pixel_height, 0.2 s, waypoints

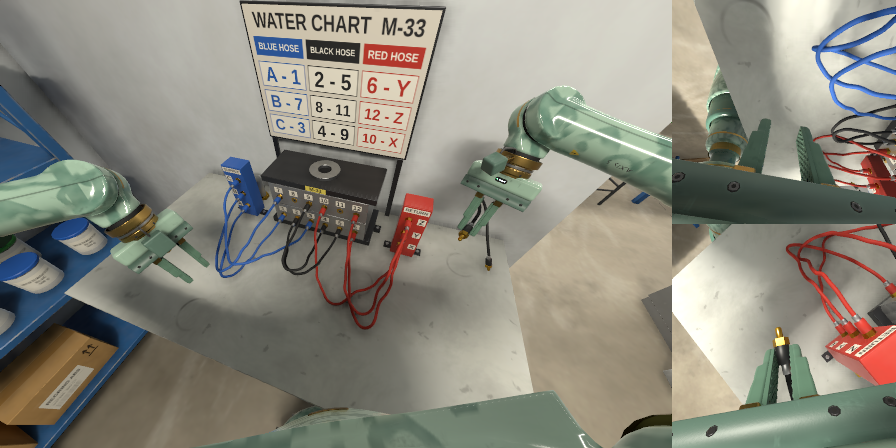R 275 347 304, -26 93 -26, -70 0 71, 14. L -293 409 239, 37 92 -11, 55 -12 83, 30. Base. Camera 579, 0 75 67, 100 0 0

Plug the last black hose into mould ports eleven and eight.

R470206287503541496486 L198271162500501493500 B500500500
